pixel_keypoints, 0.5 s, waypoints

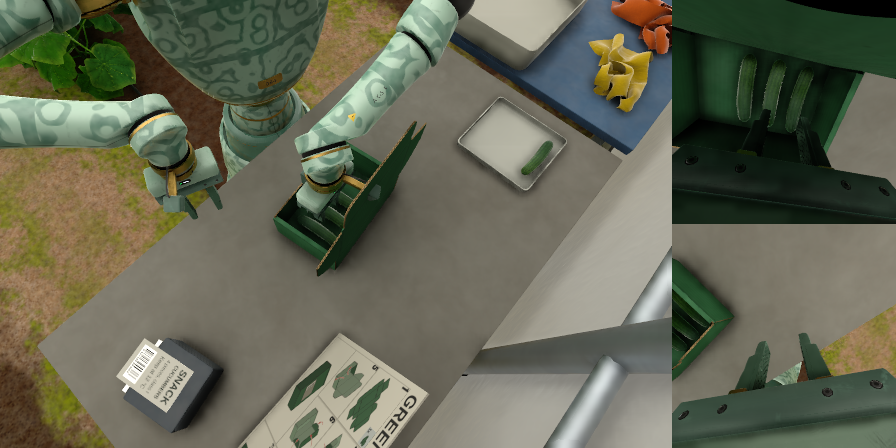R -247 -32 727, 7 51 86, -91 39 -16, 38. L -19 -34 778, 0 38 93, -59 75 -31, 34. Base. Camera 813, 1 -36 -93

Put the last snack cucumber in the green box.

R343413500384465500354482500 L554299543535366542557351533 B500500500
